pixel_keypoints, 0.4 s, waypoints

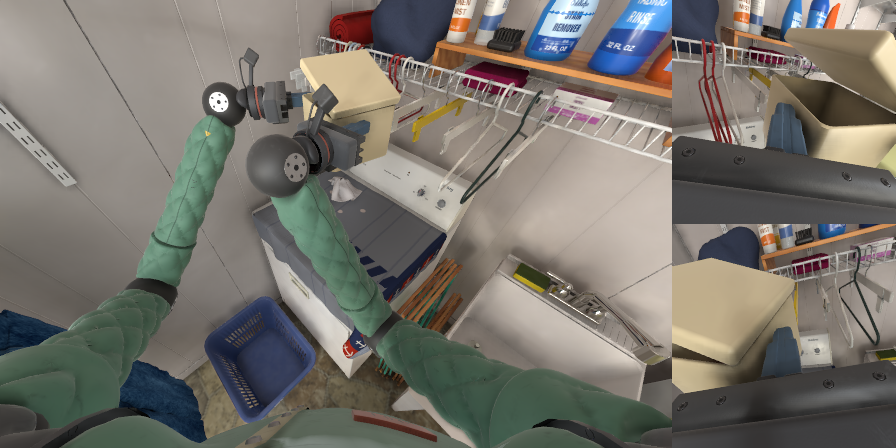R 51 -185 476, 64 -50 58, 76 48 -44, 0. L -38 -285 563, 99 -12 10, 16 74 -66, 0. Head 1 47. Camera 779, 0 -67 -74

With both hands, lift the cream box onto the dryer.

R478457677511420653519425656 L435383627482383619482375624
